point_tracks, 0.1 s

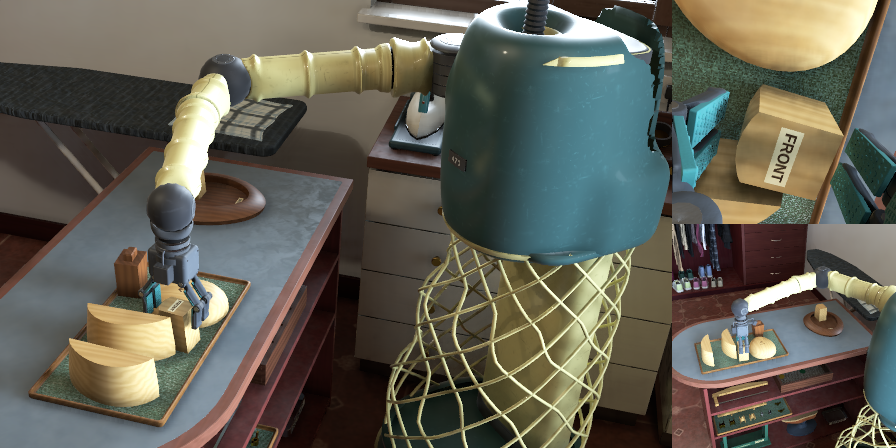R -307 169 1767, -5 86 50, 93 22 -28, 91. Base. Camera 1917, 5 -87 -50
0: (172.6, 258.2, 1.707)
1: (149.7, 304.1, 1.782)
2: (200.9, 318.1, 1.751)
base: (0.000, 0.000, 0.000)

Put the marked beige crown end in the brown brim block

0: (172.8, 263.0, 1.712)
1: (150.0, 308.5, 1.788)
2: (200.9, 322.6, 1.757)
